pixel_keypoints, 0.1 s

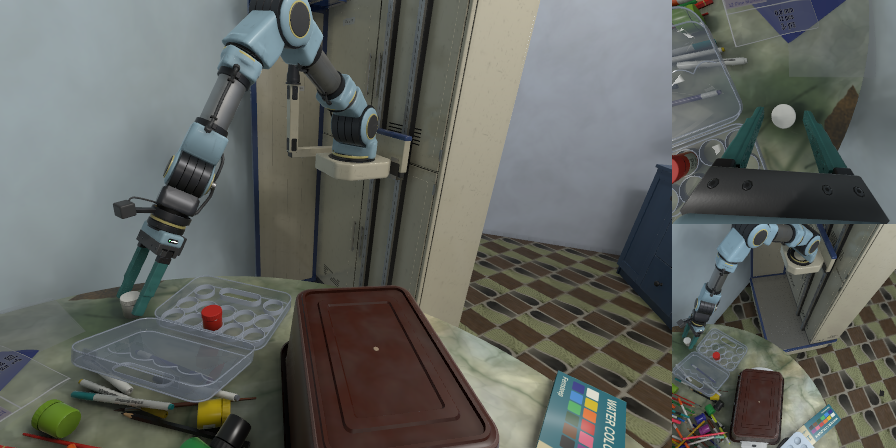R -363 134 616, -40 91 -5, -74 -30 60, 58. Camera 415, 6 -92 -39

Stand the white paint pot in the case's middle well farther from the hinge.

R325519499301620515291603485
